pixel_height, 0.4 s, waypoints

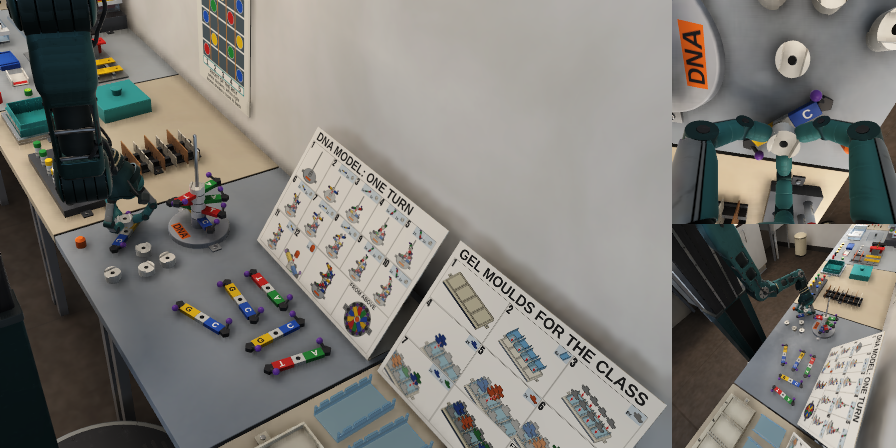R -395 984 1222, 0 100 0, -96 0 -29, 28, tips 0 -23 135, 19 11 136, -19 11 136. Base. Camera 1016, 5 61 79, 100 -8 0

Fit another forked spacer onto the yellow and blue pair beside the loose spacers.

R124225026500500500485t500511494i486489489m514489489 B500500500
